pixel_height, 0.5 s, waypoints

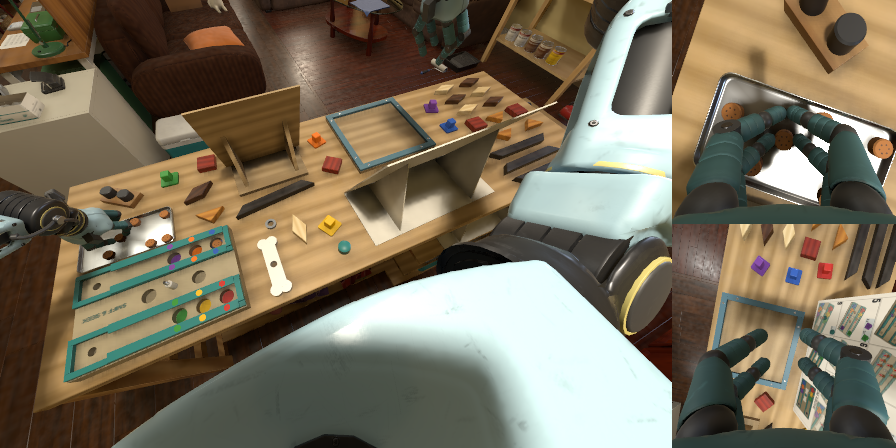R 239 264 616, 27 94 21, 61 0 -79, 32, tips 19 -24 131, 19 24 131, -19 24 131, -19 -24 131. L -589 529 268, -29 91 30, 73 0 68, 0, tips 19 10 128, 19 -6 127, -19 -17 131, -19 18 131. Base. Camera 556, 0 88 48, 100 0 0

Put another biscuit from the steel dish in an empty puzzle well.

R436048292500500500501t500500500i500500500m500500500r500500500 L120226080501499500500t500500500i500501500m500512496r500488496 B500500500
